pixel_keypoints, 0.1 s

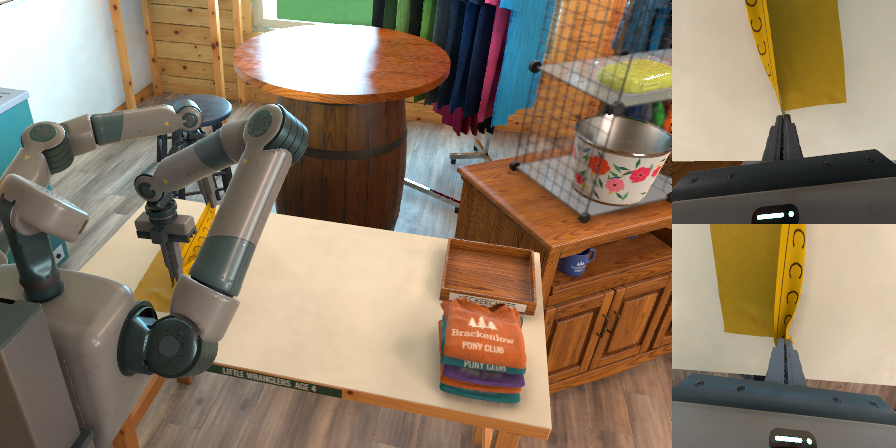R -385 126 1494, 5 84 53, 97 8 -22, 2. L -347 -59 1713, 14 85 52, -96 -1 27, 2. Base. Camera 1045, 2 -83 -55

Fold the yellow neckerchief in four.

R326515503330576503342578502 L355411506366469504371468505 B500500500
